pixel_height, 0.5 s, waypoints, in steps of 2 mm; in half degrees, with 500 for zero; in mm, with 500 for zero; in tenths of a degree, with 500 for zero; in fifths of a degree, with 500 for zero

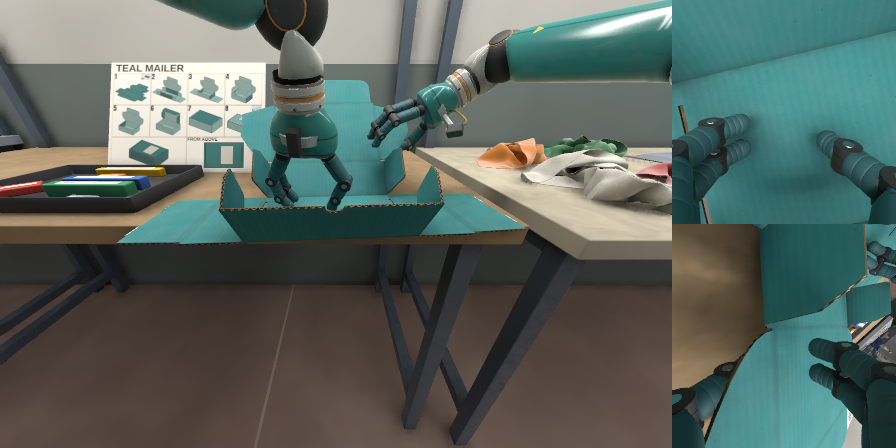R 98 72 493, -78 61 13, -55 -57 -62, 40, tips 0 -29 145, 12 28 147, -12 28 147. L -41 141 348, 1 95 30, 98 5 -20, 53, tips 0 35 145, 12 -35 146, -12 -35 146. Base. Head 0 28. Camera 963, 0 47 88, 100 0 0

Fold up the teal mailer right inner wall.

R407141449521473499501t500500501i500500500m500500500 L311209403499500501517t500514501i500500500m500495502 B500500500
